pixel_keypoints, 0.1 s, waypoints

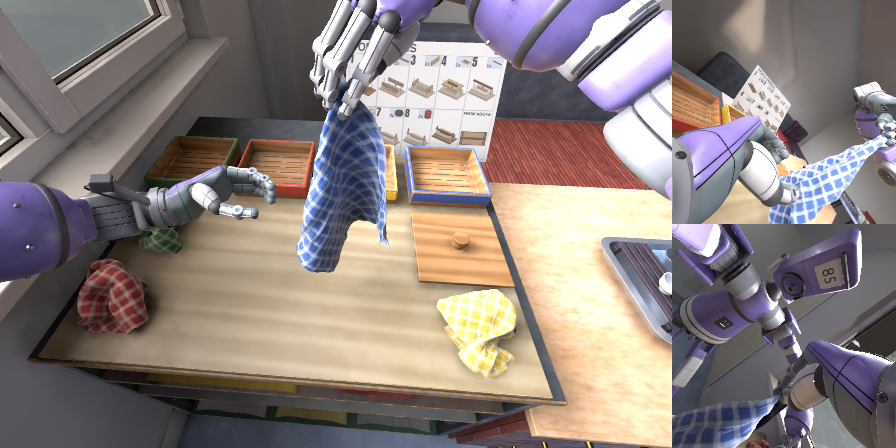R 8 -124 300, -50 73 47, -37 31 -88, 0, tips 12 45 123, 22 49 125, 3 49 126, -13 47 121. L -121 -38 459, 94 29 -17, -34 72 -60, 41, tips 15 -19 125, 21 -75 126, 4 -75 125, -13 -74 121. Base. Head 0 50. Camera 542, 0 -64 -77

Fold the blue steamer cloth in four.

R580132500511320506503317493t509537476i496475486m503486492r500501500 L357432498412483495432442502t500502499m500500499 B500499500 E496501
